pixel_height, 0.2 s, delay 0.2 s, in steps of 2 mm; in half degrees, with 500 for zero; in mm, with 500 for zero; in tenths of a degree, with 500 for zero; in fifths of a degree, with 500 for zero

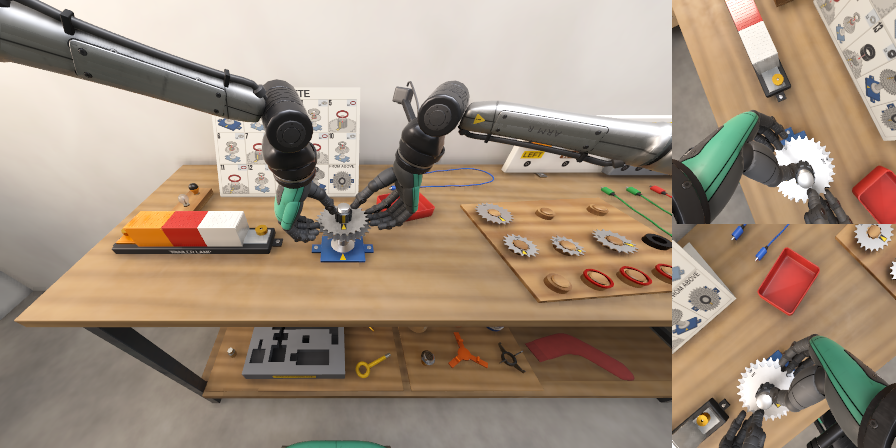R 58 281 363, -74 67 1, 64 70 32, 33, tips 15 22 125, 21 73 125, 4 68 124, -12 68 121, -28 70 109. L -29 282 341, 58 75 32, 79 -62 0, 35, tips 15 -23 125, 20 -80 126, 4 -66 124, -12 -69 121, -28 -69 109. Base. Head 0 33. Camera 1276, 0 67 75, 100 0 0

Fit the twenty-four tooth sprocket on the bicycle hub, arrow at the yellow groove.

R374209496500500500498t500503500i500495501m500504503r499500501l500500500 L310218496500500500494t500497500i501507499m500498501r500501500 B500500500
